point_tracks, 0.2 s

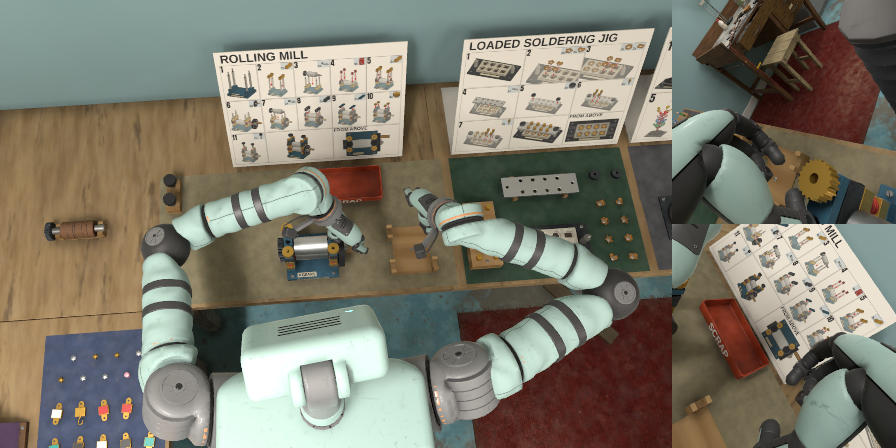R 165 -17 1227, 0 33 94, -43 -85 30, 23, tips 13 15 90, 13 64 92, 5 37 62. L 23 46 1281, 0 33 94, -90 -42 14, 15, tips 14 -20 90, 14 -59 92, 6 -37 62. Base. Camera 1364, 1 -32 -95
0: (423.9, 192.2, 1.114)
1: (420.5, 223.4, 1.220)
2: (410.7, 205.7, 1.233)
3: (0.013, 0.015, 0.090)
4: (0.013, 0.064, 0.092)
5: (0.005, 0.037, 0.062)
10: (347.0, 226.2, 1.168)
11: (338.4, 241.0, 1.284)
12: (353.1, 247.9, 1.279)
13: (0.014, -0.020, 0.090)
14: (0.014, -0.059, 0.092)
15: (0.006, -0.037, 0.062)
base: (0.000, 0.000, 0.000)

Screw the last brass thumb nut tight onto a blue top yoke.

0: (423.8, 193.4, 1.111)
1: (420.5, 224.5, 1.218)
2: (410.6, 206.8, 1.231)
4: (0.014, 0.064, 0.092)
5: (0.005, 0.037, 0.061)
10: (346.6, 227.6, 1.166)
11: (338.4, 242.3, 1.282)
12: (352.4, 248.8, 1.277)
13: (0.013, -0.022, 0.090)
